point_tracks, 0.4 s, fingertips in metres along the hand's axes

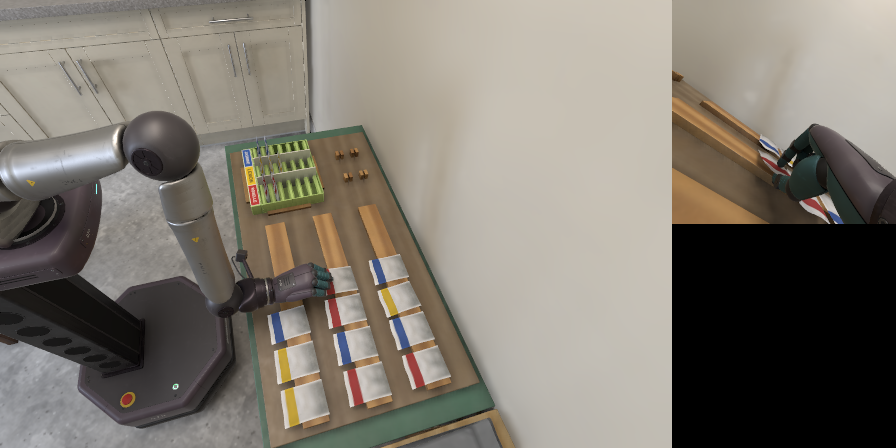R -26 139 822, 64 26 72, 71 -55 -44, 2, tips 15 34 124, 16 58 126, 6 43 74, -10 40 66, -21 39 60. Base. Camera 808, 3 -57 -82
0: (287.7, 272.3, 0.735)
1: (321.3, 282.2, 0.826)
2: (327.6, 278.0, 0.817)
3 thumb: (0.015, 0.034, 0.124)
4 index: (0.016, 0.058, 0.126)
5 middle: (0.006, 0.043, 0.074)
6 ring: (-0.010, 0.040, 0.066)
7 little: (-0.021, 0.039, 0.060)
base: (0.000, 0.000, 0.000)

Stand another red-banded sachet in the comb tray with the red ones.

0: (288.6, 269.2, 0.725)
1: (322.7, 279.4, 0.816)
2: (328.5, 275.4, 0.807)
3 thumb: (0.016, 0.045, 0.120)
4 index: (0.018, 0.048, 0.122)
5 middle: (0.006, 0.043, 0.071)
6 ring: (-0.010, 0.040, 0.063)
7 little: (-0.021, 0.039, 0.057)
